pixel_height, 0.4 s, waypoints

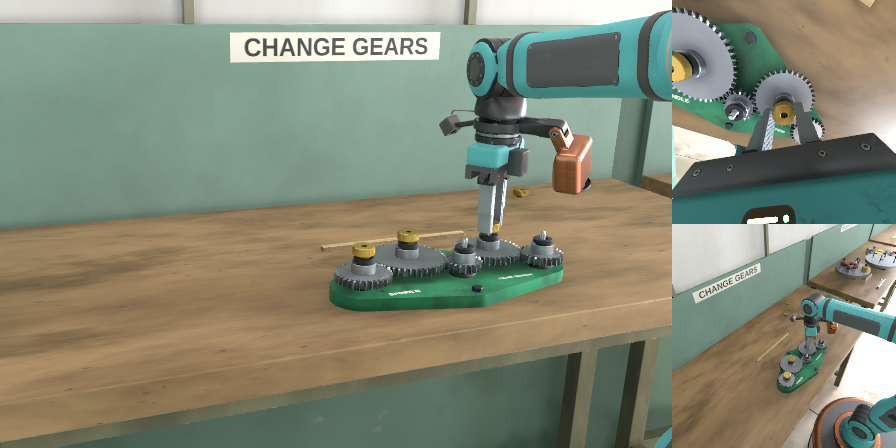R 236 329 1062, 0 100 0, 53 0 85, 29. Base. Camera 408, 1 30 95, 100 -2 0

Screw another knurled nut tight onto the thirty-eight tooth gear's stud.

R489220080500549500511 B500500500
